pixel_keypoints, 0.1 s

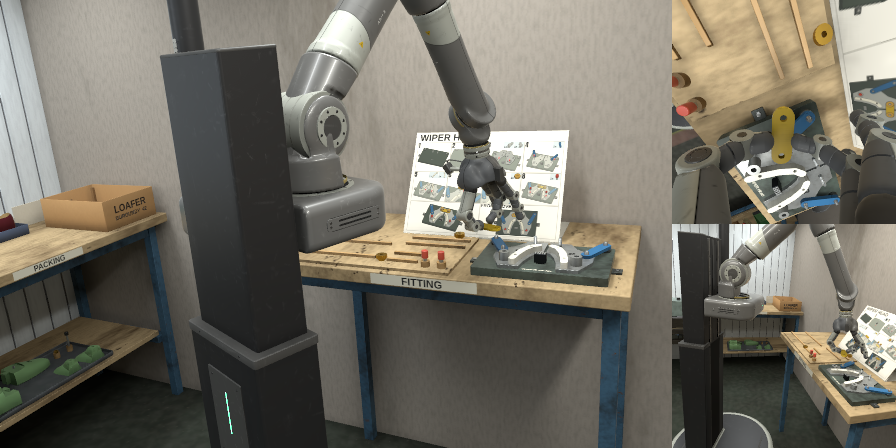R 361 2 1483, 19 92 35, 76 -36 54, 20, tips 0 -24 158, 30 94 176, 0 19 161, -30 95 176. Base. Camera 523, -9 -96 -27

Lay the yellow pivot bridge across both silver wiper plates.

R646429500648501502656496493t500512495i500500500m500481490r500500500 B500500500
